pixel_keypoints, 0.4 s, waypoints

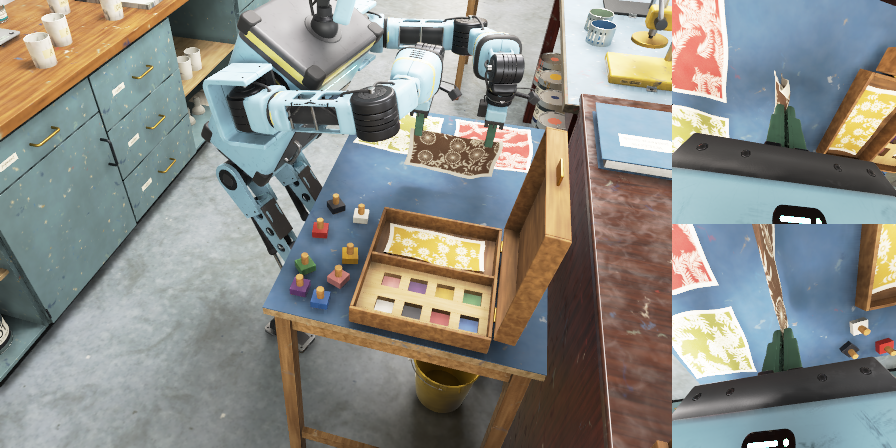R 228 -258 1483, 0 74 68, -28 65 -71, 2. L 408 -220 1442, 0 74 67, -28 65 -71, 2. Base. Camera 996, 0 -74 -67

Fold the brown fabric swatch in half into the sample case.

R586300500582354502581363498 L660316500651380498651371502 B500500500
